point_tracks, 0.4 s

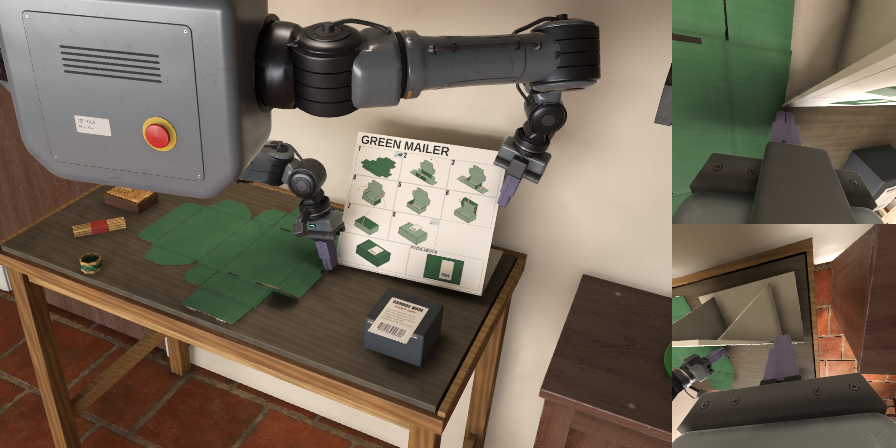R 348 -53 1451, -22 77 60, 86 44 -25, 0. L -13 86 1578, 23 88 42, 82 6 -57, 0. Base. Camera 927, 2 -85 -52
0: (526.1, 148.8, 1.379)
1: (499.4, 195.2, 1.453)
2: (508.3, 199.4, 1.448)
10: (316.3, 214.0, 1.528)
11: (333.0, 261.6, 1.573)
12: (325.7, 260.8, 1.584)
base: (0.000, 0.000, 0.000)

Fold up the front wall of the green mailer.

0: (523.6, 148.3, 1.377)
1: (496.1, 194.7, 1.450)
2: (505.0, 199.0, 1.445)
10: (314.7, 221.8, 1.531)
11: (332.4, 269.1, 1.574)
12: (323.3, 268.1, 1.588)
